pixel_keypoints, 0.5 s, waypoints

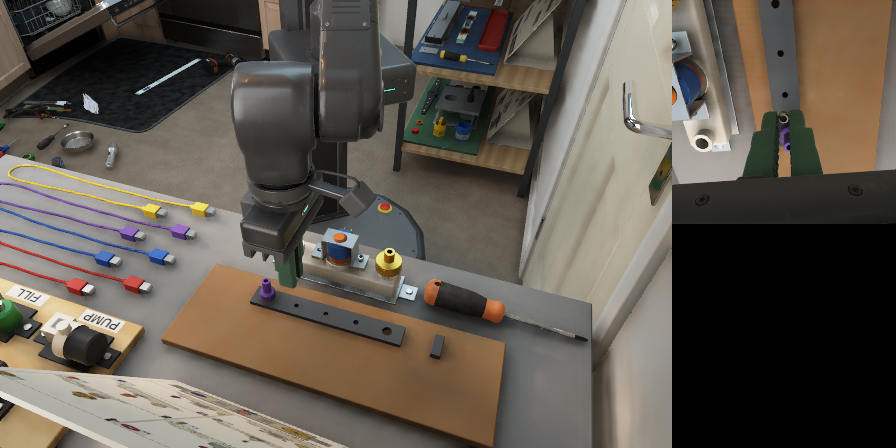R -55 58 605, 1 74 67, -35 63 -69, 8. Camera 527, 0 -74 -67

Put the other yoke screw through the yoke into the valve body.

R470372558478484547470501554
